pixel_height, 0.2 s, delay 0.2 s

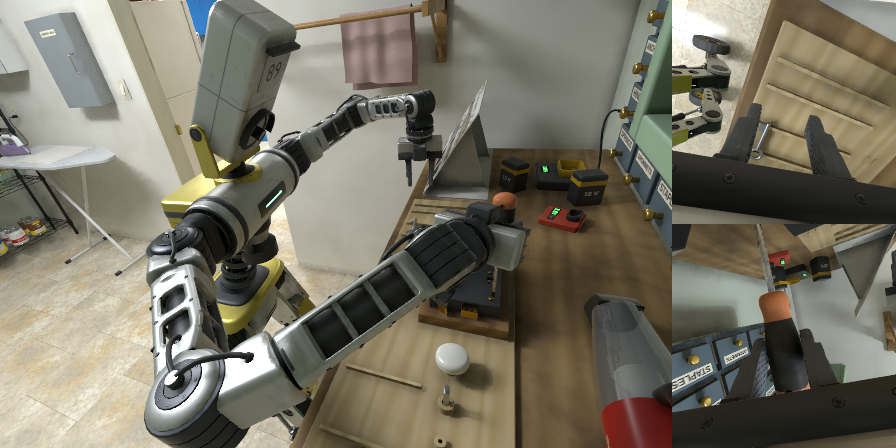R 214 312 452, 64 32 70, -74 1 67, 32. L 177 428 875, 0 100 0, 98 0 -22, 45. Base. Camera 539, -7 52 85, 99 14 0

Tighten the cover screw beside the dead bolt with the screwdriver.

R500227221500500500468 L419180111 B500500500
